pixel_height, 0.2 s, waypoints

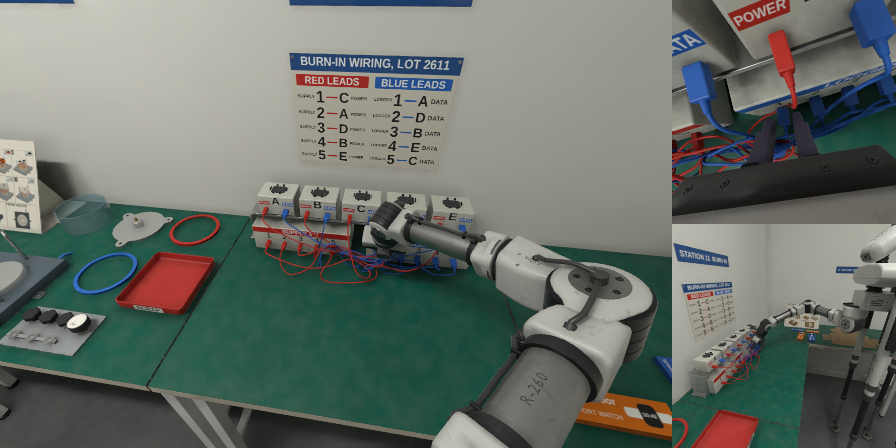R 135 584 610, 11 86 49, 97 1 -23, 24. Base. Head 7 39. Camera 657, 0 63 78, 100 0 0

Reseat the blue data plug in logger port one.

R382251065500500500500 B500500500
